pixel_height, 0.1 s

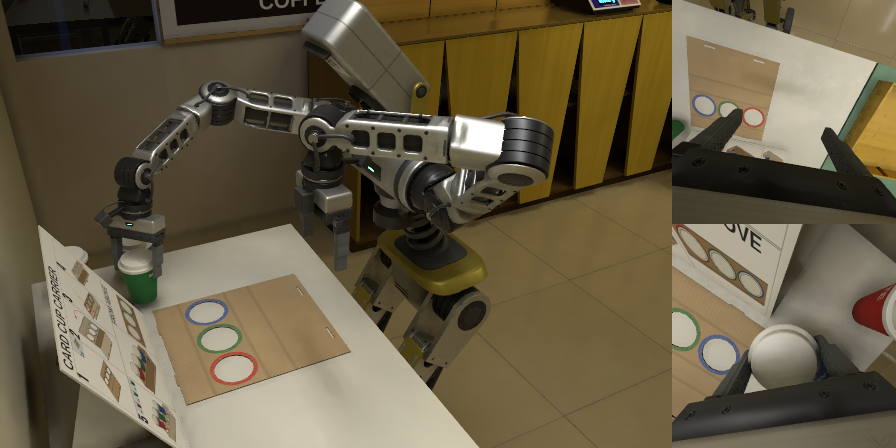R -421 761 1113, -6 98 -18, -96 -1 29, 83. L -18 562 890, 0 100 0, 47 0 -88, 110. Base. Camera 854, 0 50 86, 100 0 0

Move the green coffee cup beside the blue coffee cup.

R136271082500500501522 L323244293 B500500500
